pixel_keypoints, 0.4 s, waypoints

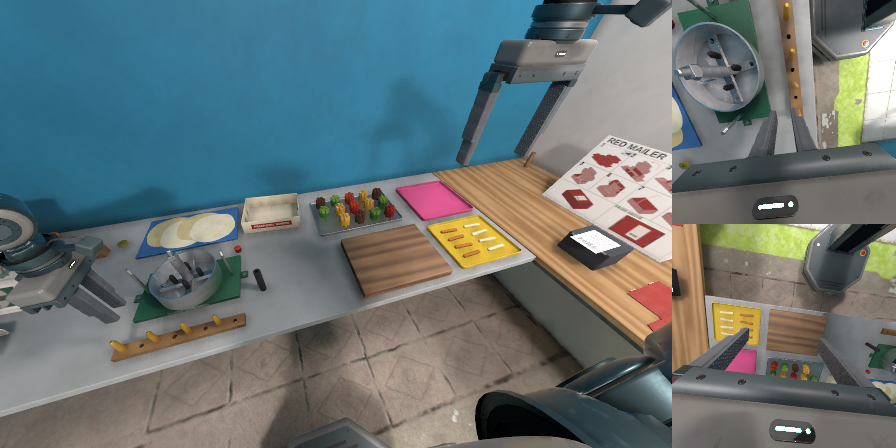R 301 -135 425, 0 75 66, -96 18 -21, 128. L -487 188 491, 0 74 67, 28 64 -71, 25. Base. Camera 600, 0 -75 -67

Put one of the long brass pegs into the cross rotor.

R693281499 L222628498263683498272653498 B500500500
